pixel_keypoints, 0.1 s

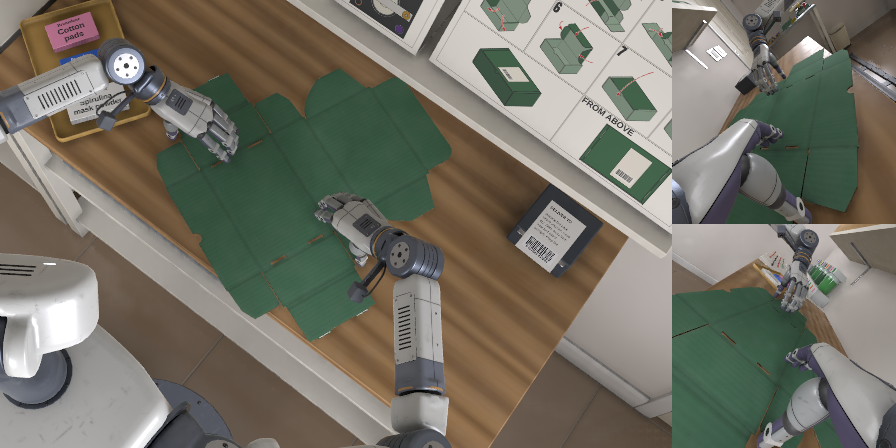R 9 22 1593, -20 19 96, -63 -77 2, 96, tips 15 -12 123, 21 106 124, 4 106 125, -13 107 122, -28 104 102. L -251 -145 1633, 11 41 91, -90 -34 26, 96, tips 16 13 123, 21 -106 124, 4 -106 125, -13 -107 122, -28 -104 102. Base. Camera 2385, 7 -34 -94

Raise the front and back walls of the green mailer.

R517497499521553500482478499t500500500i500500500r500500500 L348337498340373498393403498t500498501 B500500500
